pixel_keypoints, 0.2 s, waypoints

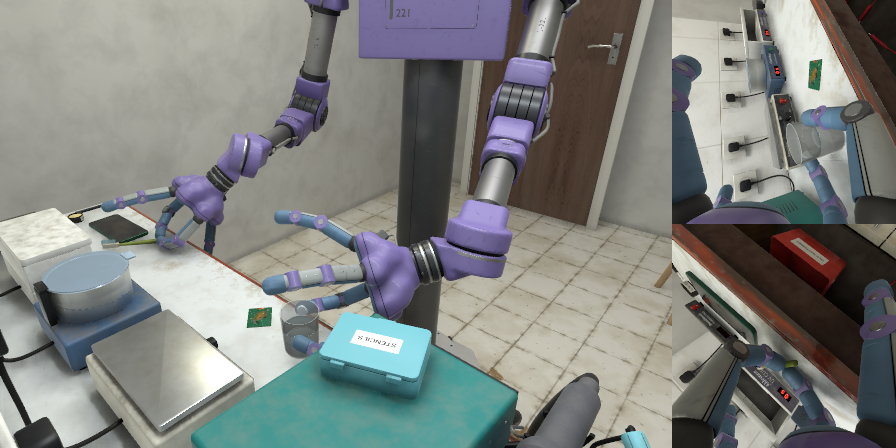R -393 37 1008, -72 69 5, 43 50 -75, 1, tips 0 -10 163, 135 0 167, 0 11 164, -132 0 169. L -59 116 660, -94 31 10, 20 29 94, 161, tips 0 46 175, 135 0 163, 0 -135 163, -54 0 179. Camera 1231, -2 -90 -43

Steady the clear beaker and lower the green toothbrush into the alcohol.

R359451488320505486322511491t500503499i500500500m500496498r500500500 L537580500473627497440603503t500498499i500500500m500500500r502503500
